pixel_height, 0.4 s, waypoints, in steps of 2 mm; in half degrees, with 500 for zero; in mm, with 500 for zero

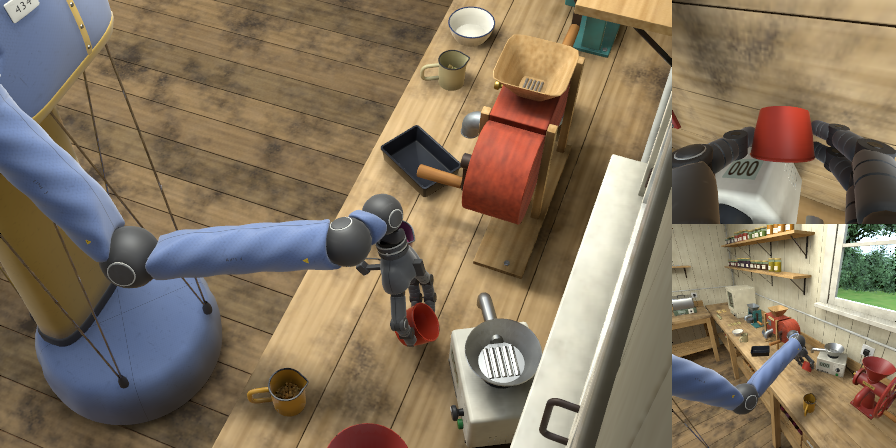R 81 1644 979, 24 91 -34, 33 25 91, 67, tips 0 -46 177, 15 43 178, -15 45 178. Camera 2586, -4 80 60, 100 5 0

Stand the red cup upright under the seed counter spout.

R430306468492531456485t500513498i500490499m500489499
